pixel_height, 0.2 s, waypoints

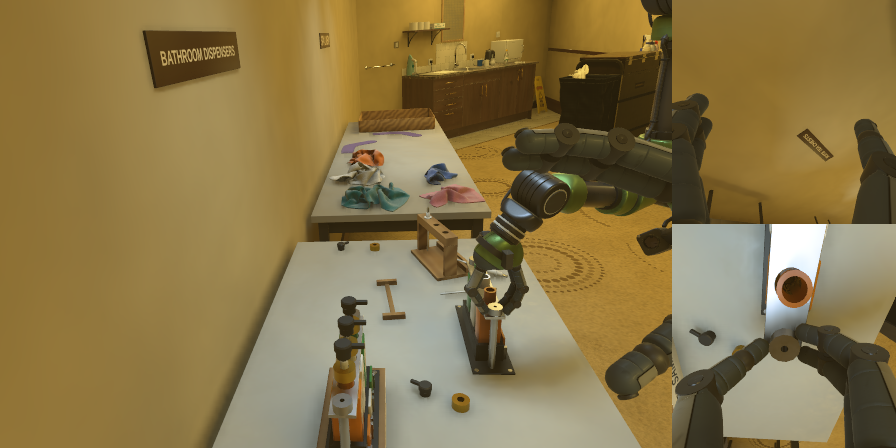R 276 503 780, 1 100 0, 99 -1 12, 24, tips 0 -22 145, 12 19 146, -12 19 146. L 140 131 259, -98 8 -19, 19 73 -66, 126, tips 0 75 145, 12 -74 147, -12 -74 147. Base. Camera 653, -2 37 93, 100 7 0

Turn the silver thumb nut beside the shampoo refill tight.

R493304151500510500476t500520491i500484494m500484494 L576251521500500500500 B500500500
